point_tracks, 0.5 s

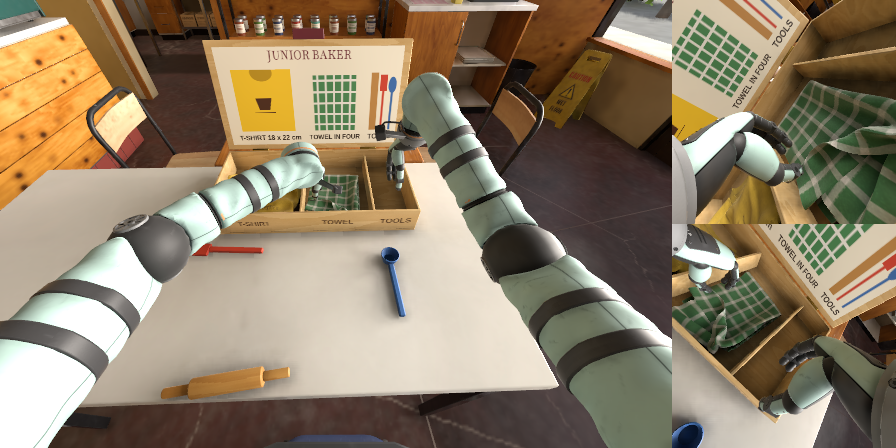R 139 -102 596, 2 88 48, -6 -48 88, 50, tips 13 8 105, 18 71 105, 3 71 105. L -53 -90 704, -6 58 82, -15 80 -58, 24, tips 13 -21 104, 18 -58 105, 4 -57 105. Base. Head 0 36. Camera 1281, 0 -66 -75
0: (399.1, 125.4, 0.539)
1: (398.1, 184.6, 0.566)
2: (390.3, 174.9, 0.627)
3: (0.013, 0.008, 0.105)
4: (0.018, 0.071, 0.105)
5: (0.003, 0.071, 0.105)
10: (316.2, 156.5, 0.606)
11: (314.5, 196.4, 0.691)
12: (317.6, 184.9, 0.717)
13: (0.013, -0.021, 0.104)
14: (0.018, -0.058, 0.105)
15: (0.004, -0.057, 0.105)
base: (0.000, 0.000, 0.000)
head: (-0.001, 0.620)

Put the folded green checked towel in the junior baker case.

0: (399.4, 125.5, 0.539)
1: (398.4, 184.7, 0.565)
2: (390.6, 175.0, 0.627)
4: (0.018, 0.070, 0.105)
10: (315.9, 158.8, 0.611)
11: (314.3, 198.3, 0.696)
12: (317.4, 186.7, 0.721)
15: (0.003, -0.057, 0.105)
head: (-0.001, 0.622)
